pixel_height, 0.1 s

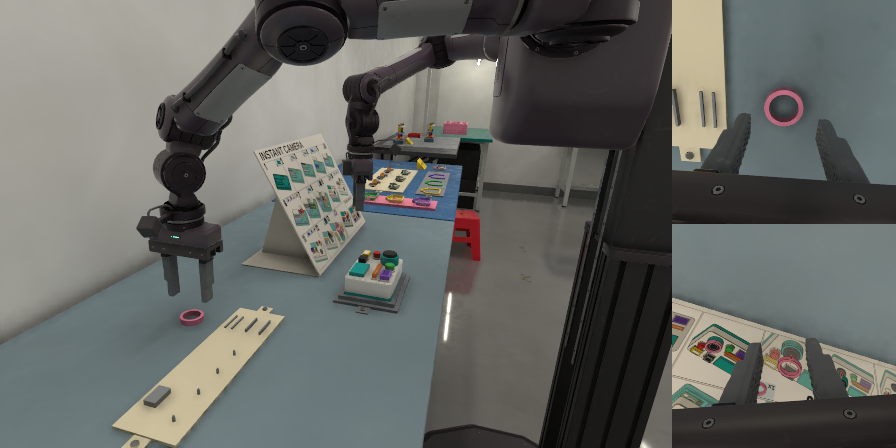R 65 280 1044, -1 100 0, 11 0 -99, 36. L -242 335 646, 0 100 0, -95 0 30, 56. Base. Camera 391, 1 31 95, 100 -3 0

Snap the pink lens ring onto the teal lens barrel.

R357203111500500500500 L190292053 B500500500
